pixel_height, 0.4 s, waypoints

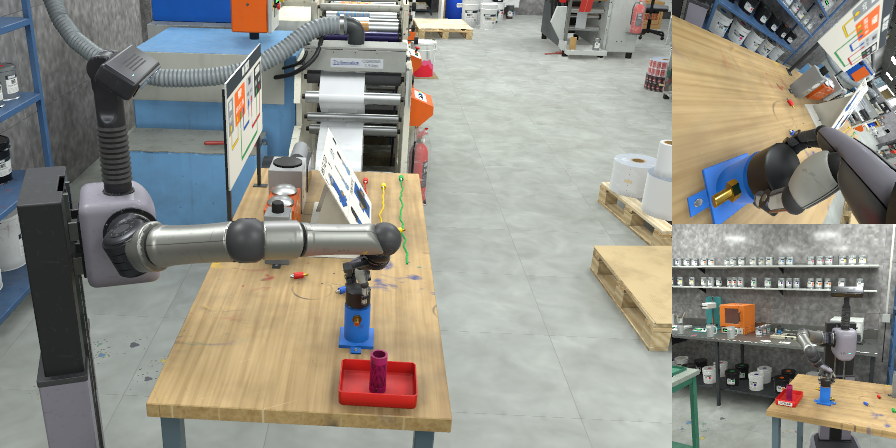R 66 823 1483, 0 100 -1, -38 1 92, 51, tips 12 7 105, 20 70 105, 5 70 105, -9 36 47. Base. Camera 945, 1 40 92, 100 -2 0

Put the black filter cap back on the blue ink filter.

R357293122501617499486t502520498i499487499m500493499r500499500 B500500500
